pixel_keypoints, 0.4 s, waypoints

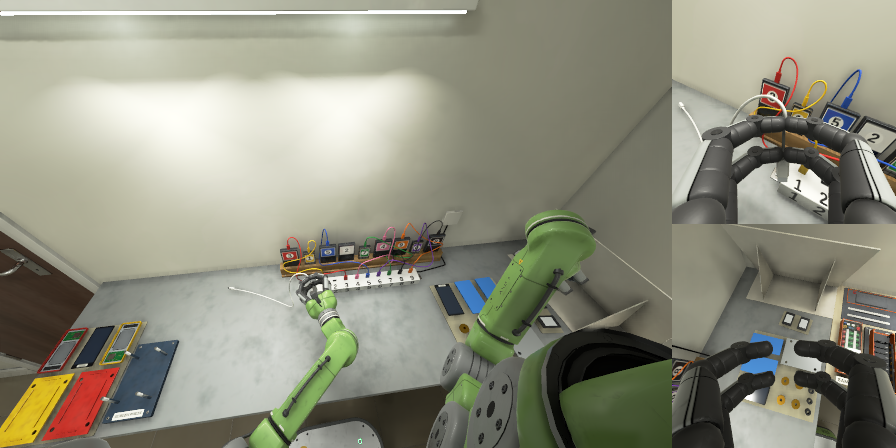R 532 117 568, 59 37 71, 40 63 -66, 20, tips 18 -18 130, 18 18 130, -18 18 130, -18 -18 130. L -90 190 766, -42 -50 75, 86 -48 17, 0, tips 18 6 131, 18 -6 131, -18 -8 130, -18 7 130. Base. Camera 804, 0 -72 -69

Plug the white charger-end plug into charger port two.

R711548499698556503717579495i500500500m500500500r500500500 L502615577501567555493569556t500476477i500535464m500534466r500466466 B500500500
